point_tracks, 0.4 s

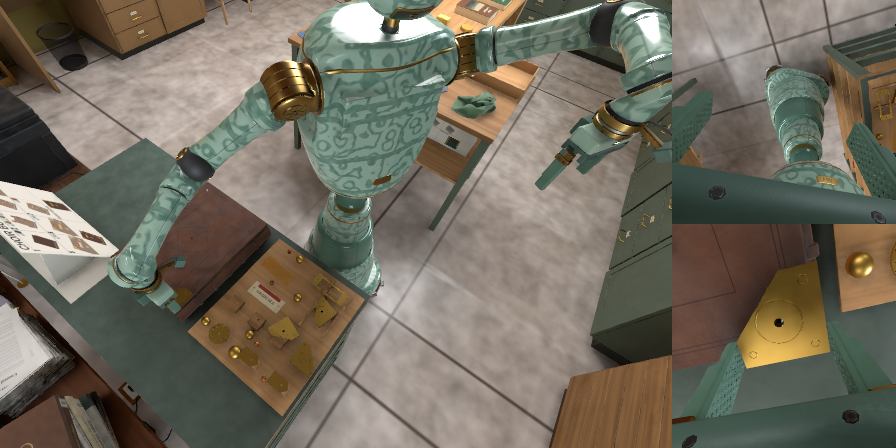R -465 208 896, -7 55 83, 81 52 -27, 67. L 461 -99 661, -8 55 83, -91 31 -29, 110. Base. Camera 1008, 8 -54 -84
0: (147.7, 281.4, 0.797)
1: (154.9, 289.8, 0.908)
2: (176.1, 308.5, 0.884)
10: (610.1, 126.8, 0.560)
11: (540.1, 182.5, 0.641)
12: (585.3, 165.6, 0.680)
base: (0.000, 0.000, 0.000)

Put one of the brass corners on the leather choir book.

0: (148.6, 284.0, 0.804)
1: (156.4, 293.2, 0.914)
2: (175.1, 309.7, 0.893)
10: (610.1, 126.4, 0.561)
11: (540.2, 182.1, 0.642)
12: (585.3, 165.3, 0.680)
